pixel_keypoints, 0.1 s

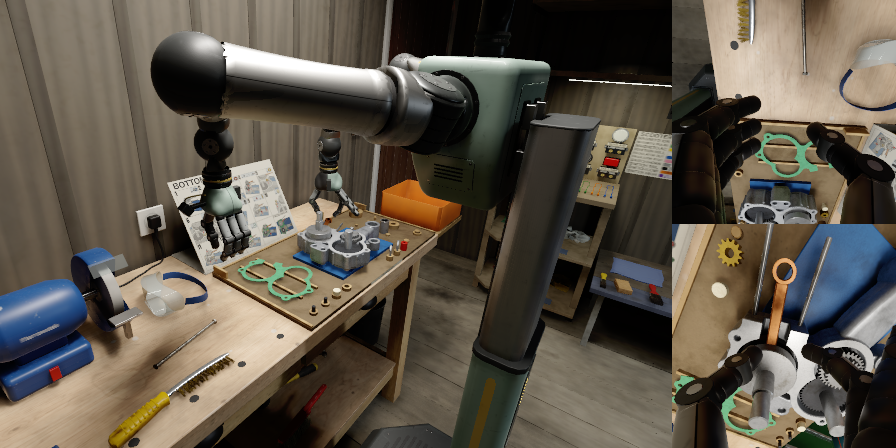R -29 -39 1297, -3 91 40, 100 1 5, 36, tips 0 -30 145, 23 98 133, 0 24 145, -23 98 133. L -254 51 853, -4 92 40, -79 -27 55, 42, tips 0 31 144, 23 -30 146, 0 -29 146, -23 -29 146. Base. Camera 632, 4 -91 -40

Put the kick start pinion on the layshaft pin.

R482430521474481513491479528t500499500i500504497m500505502r500504497 L383457499378525502397539497t500501500i500500500m500500500r500500500 B500500500
